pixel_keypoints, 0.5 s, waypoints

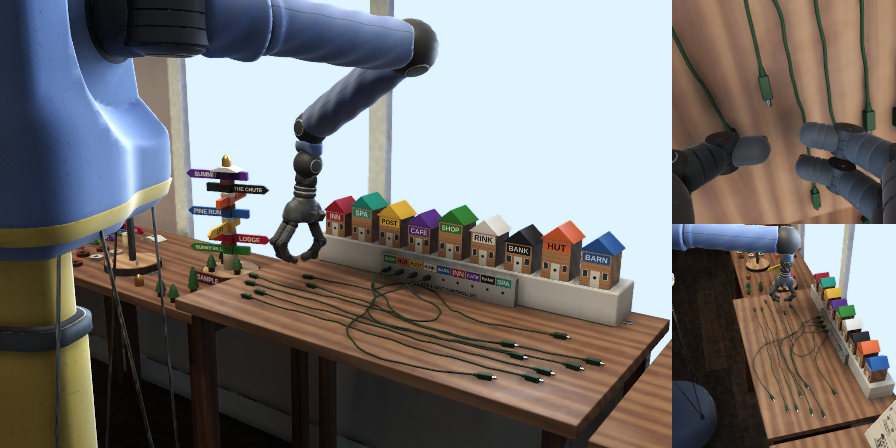R -103 99 1967, -11 97 20, -79 3 -61, 21, tips 0 -23 158, 15 21 160, -15 21 160. Base. Camera 649, 0 -97 -25

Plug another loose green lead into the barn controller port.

R425499533425560531418563531t500500500i500500500m500500500 B500500500
